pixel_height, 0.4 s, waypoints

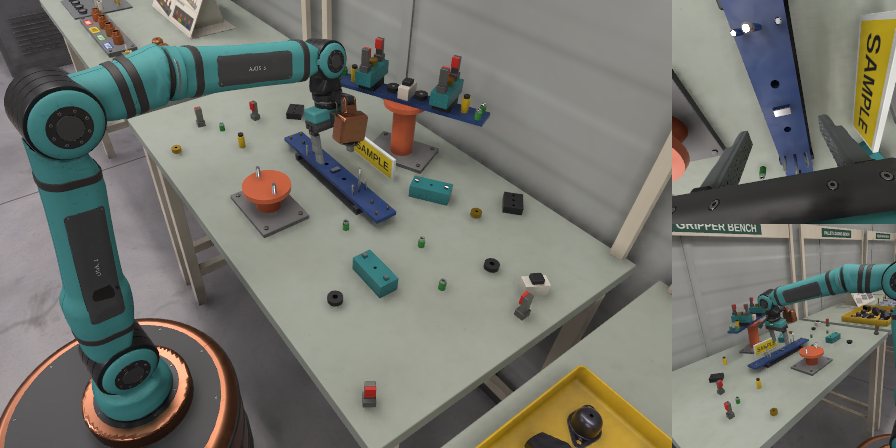R -3 702 1028, 12 98 -17, 82 0 57, 78. Base. Camera 787, 0 67 74, 100 0 0

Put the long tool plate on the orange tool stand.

R334168037 B500500500
